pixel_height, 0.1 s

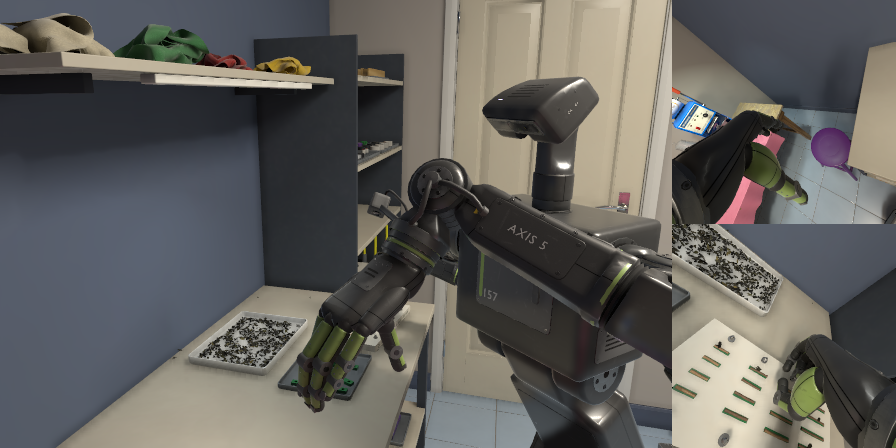R 64 609 1421, -1 100 -1, -90 0 43, 3, tips 17 34 106, 18 60 108, 6 43 74, -10 41 66, -21 39 60. L 18 300 513, 0 100 0, 88 0 48, 96, tips 15 12 123, 21 -106 124, 4 -106 125, -13 -107 122, -28 -104 102. Base. Camera 662, 0 24 97, 100 1 0

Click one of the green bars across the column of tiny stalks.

R358315027500500500497t500504500i501494499m500501500r500500500l500500500 L354374362 B500500500
